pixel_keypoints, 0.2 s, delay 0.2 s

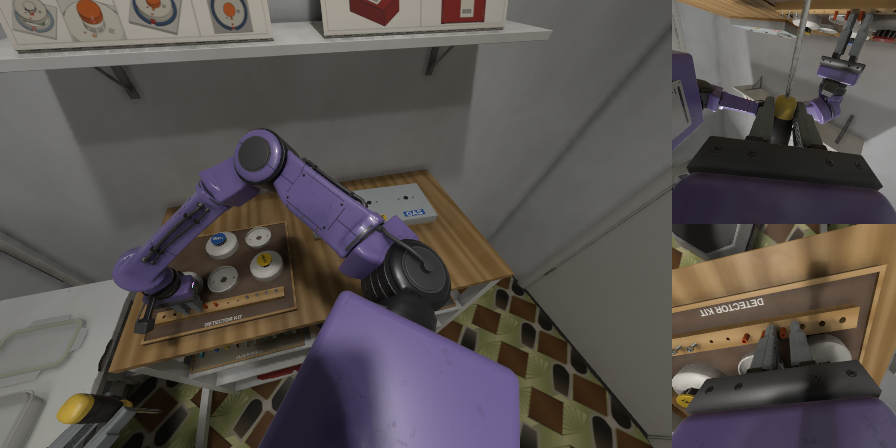R -385 224 602, 0 66 75, -97 17 -15, 20. L -344 289 349, 46 -63 62, -89 -34 30, 29. Base. Head -62 49. Camera 647, 0 -66 -76

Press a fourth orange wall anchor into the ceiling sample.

R333593502362621499354624504 L175899500276769487284780512 B500500500
